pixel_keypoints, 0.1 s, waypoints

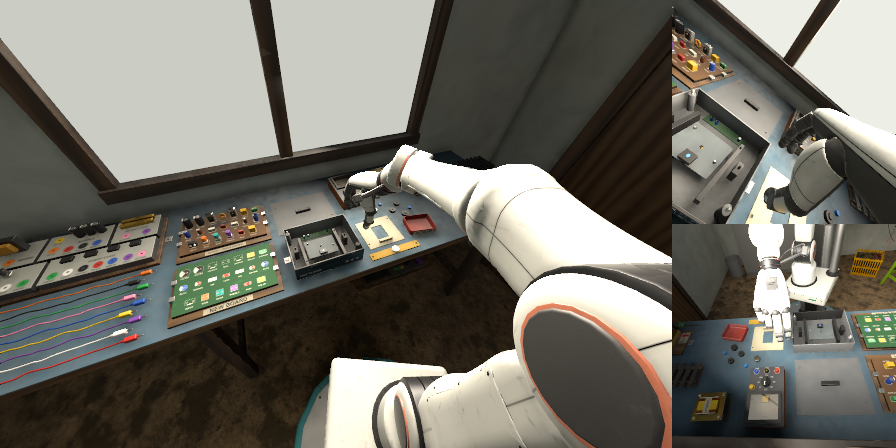R 76 -34 743, -2 65 76, -42 -69 58, 77, tips 21 17 177, 33 115 178, 9 116 178, -14 57 94, -30 55 85. Base. Head 4 45. Camera 606, 0 -70 -71

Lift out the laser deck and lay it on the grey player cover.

R512449471517509471501476478t500500500i500500500m500500500r500500500l500500500 B500500500 E505499
